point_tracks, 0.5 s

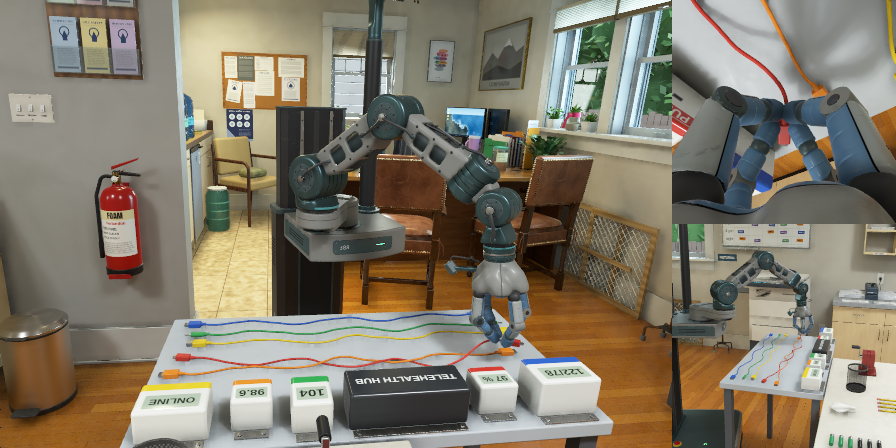R 330 224 926, 7 98 18, 96 -11 24, 12, tips 0 -12 154, 10 0 152, 0 20 157, -19 0 157. Base. Camera 509, 3 -97 -26
0: (498.4, 277.0, 0.905)
1: (491.9, 335.7, 0.922)
2: (506.0, 332.9, 0.930)
3: (0.000, -0.012, 0.154)
4: (0.010, 0.000, 0.152)
5: (0.000, 0.020, 0.157)
6: (-0.019, 0.000, 0.157)
base: (0.000, 0.000, 0.000)

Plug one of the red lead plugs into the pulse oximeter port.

0: (487.8, 267.0, 0.922)
1: (487.6, 325.3, 0.935)
2: (497.7, 324.5, 0.933)
3: (0.000, -0.009, 0.153)
4: (0.005, 0.000, 0.150)
5: (0.000, 0.005, 0.150)
6: (-0.004, 0.000, 0.150)
